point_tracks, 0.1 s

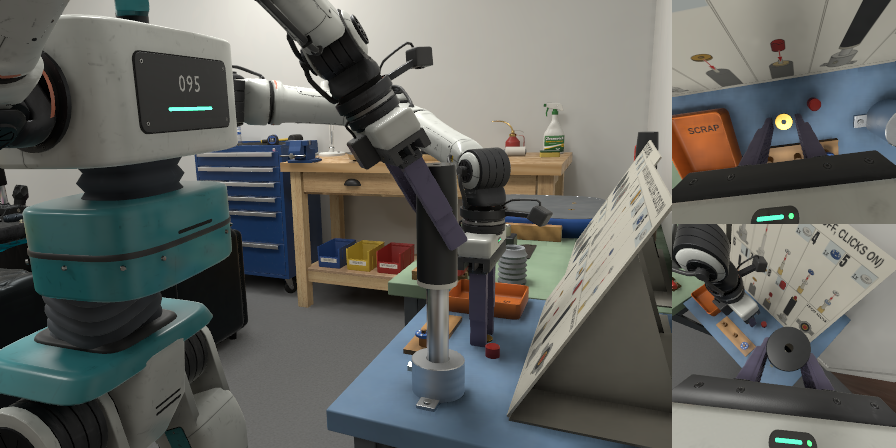R 135 9 682, 53 81 26, 18 19 -96, 49. L 231 171 872, 4 98 20, -45 20 -87, 41. Base. Camera 1167, -4 -98 -20
0: (395.2, 149.1, 0.651)
1: (433.5, 225.1, 0.716)
2: (454.5, 236.7, 0.649)
10: (482.0, 257.9, 0.847)
11: (476.8, 338.3, 0.845)
12: (485.2, 324.1, 0.898)
base: (0.000, 0.000, 0.000)

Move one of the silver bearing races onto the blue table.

0: (394.3, 108.2, 0.641)
1: (434.8, 189.5, 0.701)
2: (453.0, 196.3, 0.644)
10: (481.8, 246.7, 0.845)
11: (476.6, 327.4, 0.843)
12: (485.0, 313.7, 0.896)
